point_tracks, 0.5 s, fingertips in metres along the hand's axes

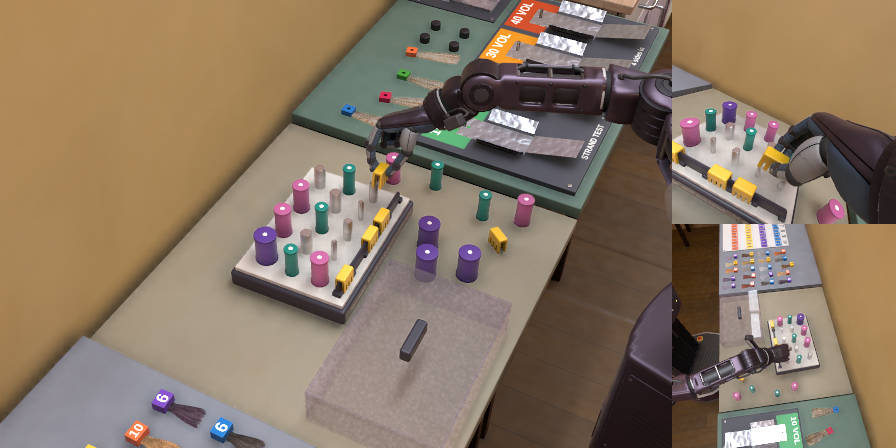R 74 -90 1384, -29 86 42, -89 -40 21, 11, tips 12 28 104, 20 52 105, 5 51 105, -8 35 47, -18 35 43. Base. Camera 1049, -1 -71 -70
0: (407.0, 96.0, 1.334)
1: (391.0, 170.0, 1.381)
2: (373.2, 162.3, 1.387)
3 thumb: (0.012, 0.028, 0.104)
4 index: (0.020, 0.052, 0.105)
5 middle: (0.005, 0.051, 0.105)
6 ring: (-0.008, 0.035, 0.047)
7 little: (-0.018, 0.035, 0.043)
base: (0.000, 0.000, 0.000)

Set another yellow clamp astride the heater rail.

0: (406.7, 96.1, 1.334)
1: (387.6, 168.7, 1.382)
2: (376.1, 163.8, 1.386)
3 thumb: (0.014, 0.041, 0.100)
4 index: (0.019, 0.046, 0.103)
5 middle: (0.005, 0.044, 0.102)
base: (0.000, -0.001, -0.054)
